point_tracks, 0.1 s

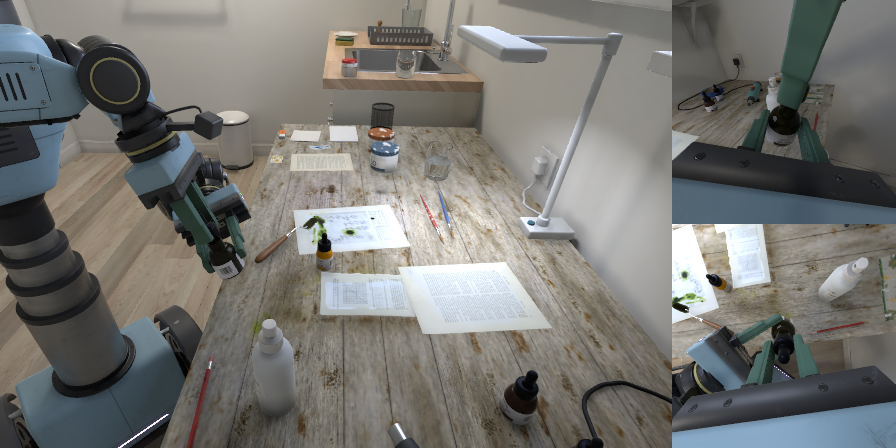R -183 5 535, 32 79 52, 8 53 -85, 27. L -167 48 568, 39 65 -65, -89 44 -10, 39. Camera 1268, 2 -83 -56
0: (156.1, 150.6, 0.472)
1: (207.9, 218.1, 0.555)
2: (200.7, 236.2, 0.515)
10: (208.5, 205.0, 0.646)
11: (204.5, 264.1, 0.565)
12: (241.3, 246.2, 0.571)

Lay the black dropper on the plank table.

0: (141.6, 127.5, 0.457)
1: (196.1, 205.0, 0.527)
2: (189.9, 213.1, 0.511)
10: (208.3, 204.8, 0.646)
11: (207.1, 262.3, 0.565)
12: (238.2, 247.3, 0.570)
